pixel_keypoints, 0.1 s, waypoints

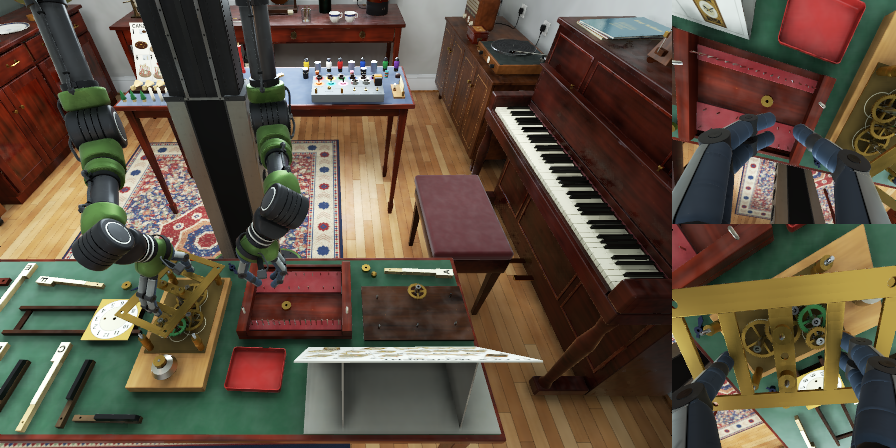R -392 153 851, 2 72 69, -39 65 -66, 109, tips 0 -63 146, 12 63 147, -12 63 147. L -168 133 849, 1 71 71, -98 14 -12, 19, tips 0 19 146, 12 -18 146, -12 -17 146. Base. Camera 1655, -1 -71 -71

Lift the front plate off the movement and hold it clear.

R311531504347563492314615493t500534501i500473502m500472502 L421532500422584501435580500t500500500i500500500m500500500 B500499500
